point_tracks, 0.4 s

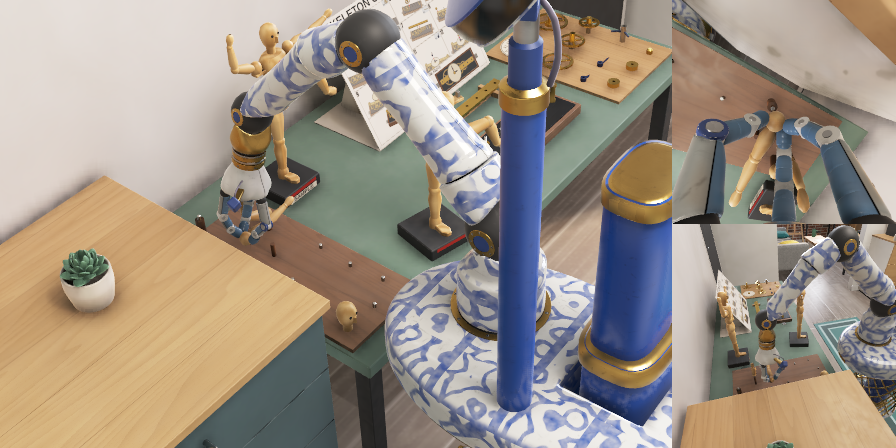R -174 12 1943, -12 81 57, -76 -45 48, 11, tips 0 -28 146, 6 4 145, -5 3 145. Base. Camera 2121, -8 -75 -65
0: (246.0, 175.1, 1.875)
1: (247.1, 233.1, 1.936)
2: (235.4, 225.7, 1.950)
3: (0.000, -0.028, 0.146)
4: (0.006, 0.004, 0.145)
5: (-0.005, 0.003, 0.145)
base: (0.000, 0.000, 0.000)

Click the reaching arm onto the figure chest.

0: (273.1, 129.4, 1.830)
1: (274.4, 191.1, 1.889)
2: (260.2, 182.1, 1.907)
3: (0.000, -0.007, 0.137)
4: (-0.017, -0.010, 0.126)
5: (0.019, -0.012, 0.126)
